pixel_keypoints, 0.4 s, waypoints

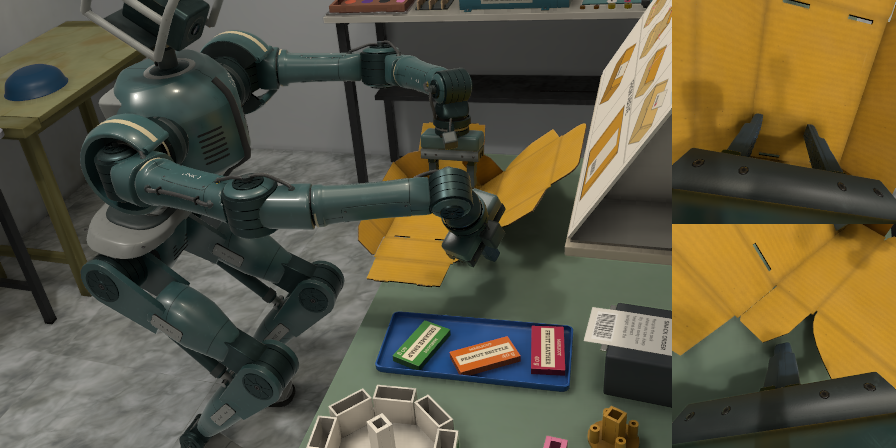R 260 49 1288, 44 45 78, 50 -84 20, 0. L 227 -61 1487, 8 91 40, -92 -9 39, 58. Base. Camera 1529, -14 -83 -53

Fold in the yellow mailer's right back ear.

R614489508634545507640530508 L614371504596456504635461504 B500500500
